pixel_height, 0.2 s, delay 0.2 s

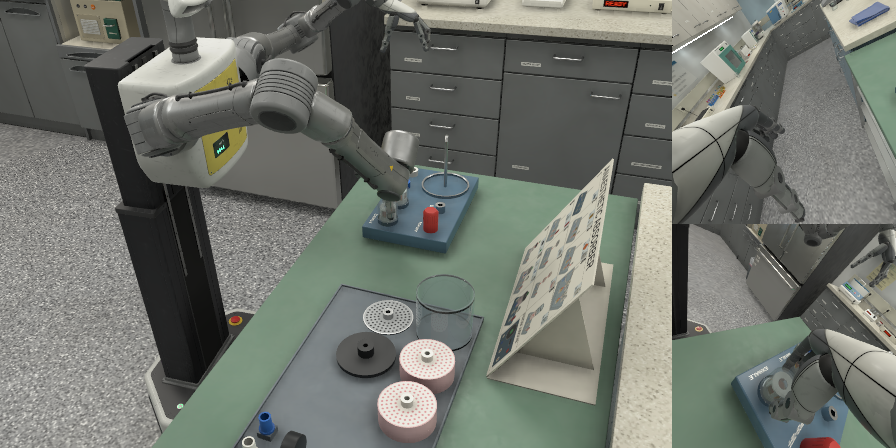R 65 871 1344, 0 100 0, -6 0 100, 31, tips 13 18 134, 16 84 135, 7 47 80, -11 43 71. L 154 680 1890, -1 100 0, -100 -1 -5, 104, tips 9 10 133, 25 -112 135, 7 -113 135, -11 -113 131. Base. Camera 954, -4 56 83, 100 7 0

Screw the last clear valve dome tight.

R387206082500409501501t500499500i500500501m500500500r500500500 L403046274 B500500500
